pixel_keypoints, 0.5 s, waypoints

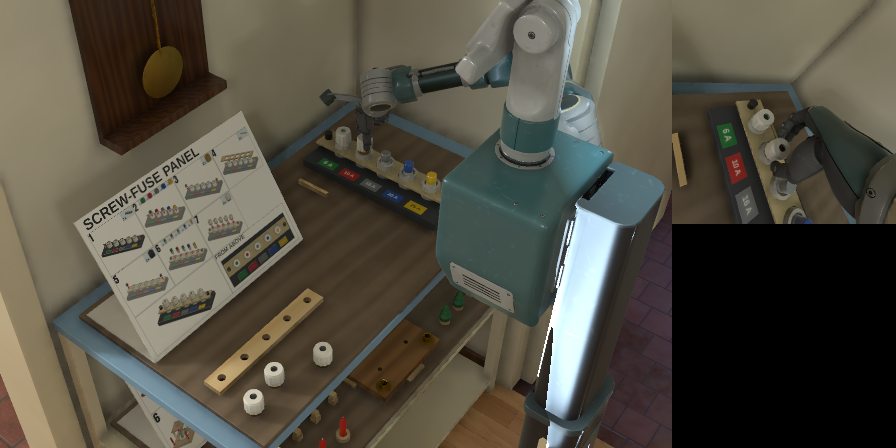R 65 -192 2003, 0 74 67, -5 -67 74, 39, tips 13 19 124, 24 72 125, 6 73 125, -10 43 56, -22 42 51. Base. Camera 1309, 0 -74 -67

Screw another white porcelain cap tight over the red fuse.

R529302499540377503516361496t501500500i500502500m501501500r500498508l501497507 B500500500
